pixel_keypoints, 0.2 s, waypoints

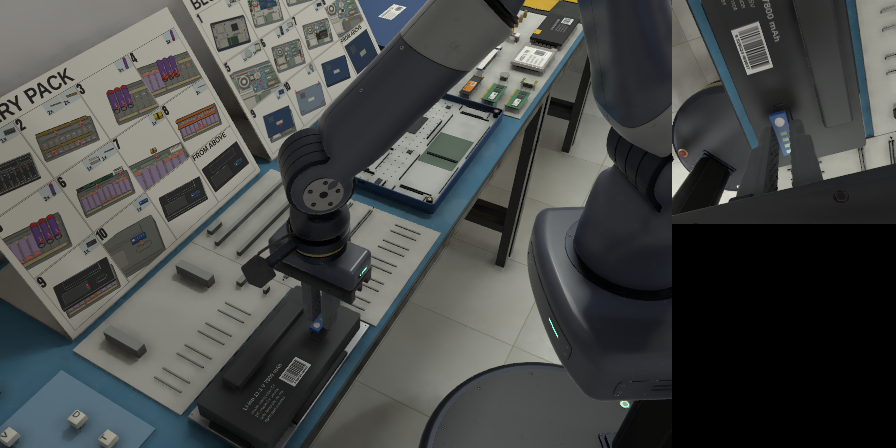R -18 111 802, 1 74 68, -86 -34 39, 13. Camera 687, -1 -74 -68

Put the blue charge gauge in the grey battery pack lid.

R482531503491638506478629499
